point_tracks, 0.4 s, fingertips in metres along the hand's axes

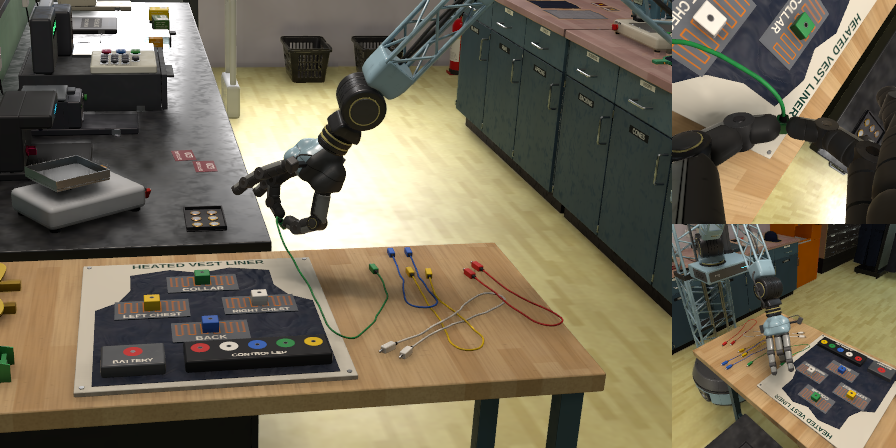R -101 -7 1979, -52 75 40, -64 -66 40, 5, tips 0 -16 158, 30 99 175, 0 12 160, -30 94 177. Base. Camera 1701, 4 -93 -36
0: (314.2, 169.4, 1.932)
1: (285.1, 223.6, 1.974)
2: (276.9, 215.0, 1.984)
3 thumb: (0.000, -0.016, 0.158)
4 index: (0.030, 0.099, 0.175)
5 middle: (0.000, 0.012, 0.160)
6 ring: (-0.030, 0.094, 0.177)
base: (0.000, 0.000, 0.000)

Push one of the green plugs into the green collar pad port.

0: (288.4, 178.9, 1.935)
1: (243.7, 224.7, 1.958)
2: (241.1, 217.9, 1.973)
3 thumb: (0.000, -0.002, 0.150)
4 index: (0.030, 0.095, 0.177)
5 middle: (0.000, -0.010, 0.146)
